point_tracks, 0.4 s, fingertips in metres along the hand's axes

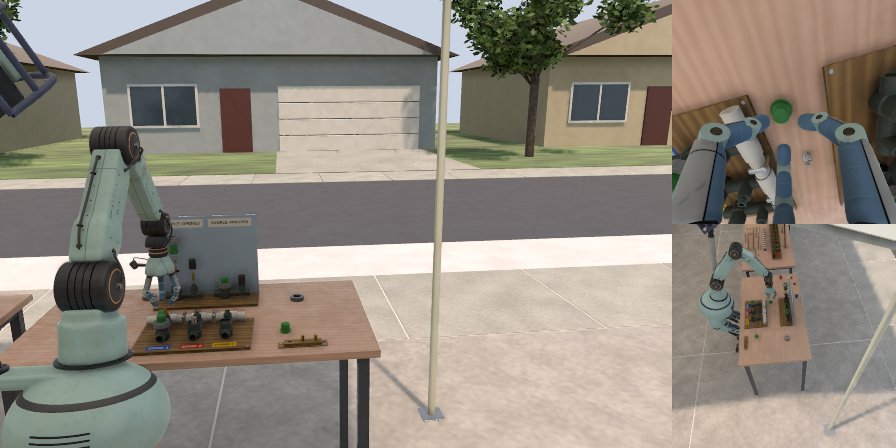R -560 245 1678, 1 97 22, 64 -18 75, 38, tips 0 -27 147, 24 13 147, -23 13 147. Base. Camera 685, -1 -97 -23
0: (158.5, 263.3, 1.651)
1: (153.7, 301.4, 1.657)
2: (169.7, 296.2, 1.700)
3 thumb: (0.000, -0.027, 0.147)
4 index: (0.024, 0.013, 0.147)
5 middle: (-0.023, 0.013, 0.147)
base: (0.000, 0.000, 0.000)

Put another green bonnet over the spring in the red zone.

0: (158.9, 266.0, 1.654)
1: (153.9, 304.0, 1.659)
2: (170.0, 298.9, 1.702)
3 thumb: (0.000, -0.028, 0.147)
4 index: (0.025, 0.014, 0.147)
